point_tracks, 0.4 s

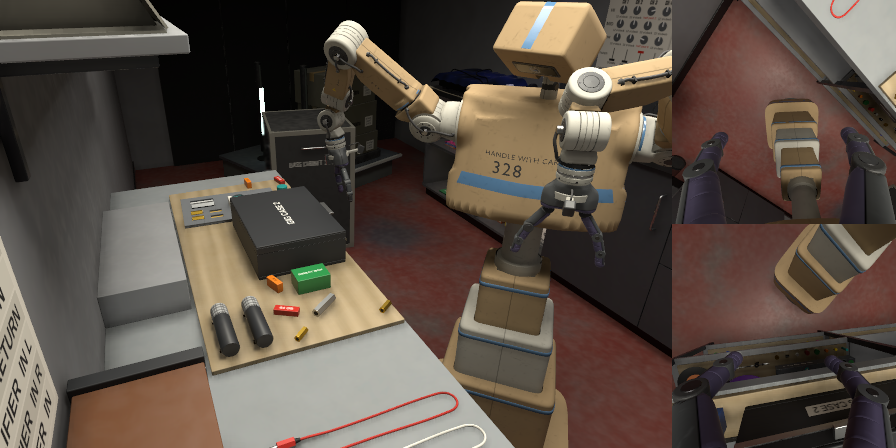R 29 -100 1524, 18 92 35, 25 31 -92, 96, tips 0 -56 146, 0 56 147. L 420 54 912, 1 90 44, -92 -17 35, 126, tips 0 75 146, 0 -74 147. Base. Camera 686, -1 -90 -45
0: (337.2, 155.0, 1.482)
1: (339.4, 187.2, 1.577)
2: (349.0, 196.2, 1.471)
3: (0.000, -0.056, 0.146)
4: (0.000, 0.056, 0.147)
10: (569.1, 193.4, 0.858)
11: (515.4, 244.7, 0.937)
12: (598.8, 259.1, 0.886)
13: (0.000, 0.075, 0.146)
14: (0.000, -0.074, 0.147)
base: (0.000, 0.000, 0.000)

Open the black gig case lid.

0: (328.5, 159.2, 1.429)
1: (328.7, 191.9, 1.526)
2: (340.7, 202.2, 1.422)
3: (0.000, -0.057, 0.146)
10: (569.7, 193.5, 0.858)
11: (516.0, 244.9, 0.937)
12: (599.5, 259.2, 0.885)
